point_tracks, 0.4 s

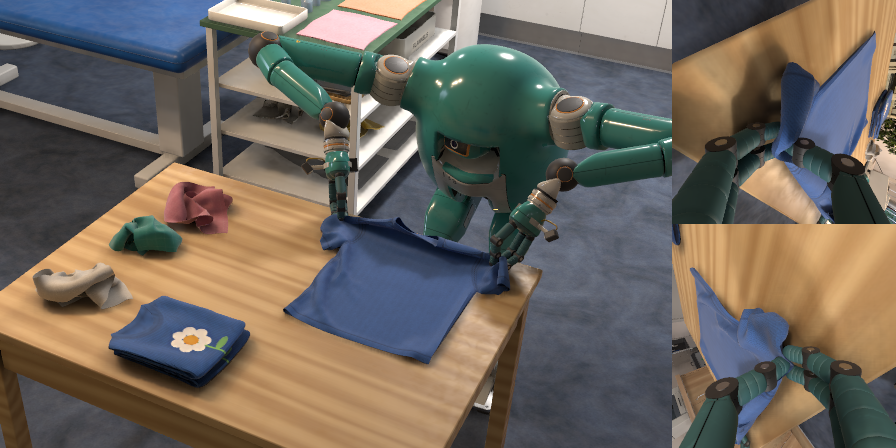R 11 -19 2167, 6 99 -16, -9 17 98, 0, tips 0 -3 141, 12 7 145, -12 9 145. L 342 81 2028, -60 79 10, -61 -38 -70, 0, tips 0 4 141, 12 -7 144, -12 -8 145. Base. Camera 1978, 2 -84 -55
0: (336.5, 163.6, 2.186)
1: (340.3, 213.8, 2.157)
2: (339.4, 215.3, 2.176)
3: (0.000, -0.003, 0.141)
4: (0.012, 0.007, 0.145)
5: (-0.012, 0.009, 0.145)
10: (528.8, 216.5, 2.016)
11: (491.8, 259.1, 2.021)
12: (496.4, 262.4, 2.035)
13: (0.000, 0.004, 0.141)
14: (0.012, -0.007, 0.144)
15: (-0.012, -0.008, 0.145)
base: (0.000, 0.000, 0.000)

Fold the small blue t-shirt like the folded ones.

0: (334.9, 163.3, 2.188)
1: (338.6, 213.6, 2.161)
2: (337.8, 215.0, 2.181)
3: (0.000, 0.017, 0.129)
4: (0.012, -0.010, 0.136)
5: (-0.012, -0.011, 0.135)
10: (531.1, 217.3, 2.015)
11: (494.4, 260.3, 2.022)
12: (499.0, 263.4, 2.035)
13: (0.000, -0.015, 0.130)
14: (0.012, 0.010, 0.135)
15: (-0.012, 0.010, 0.135)
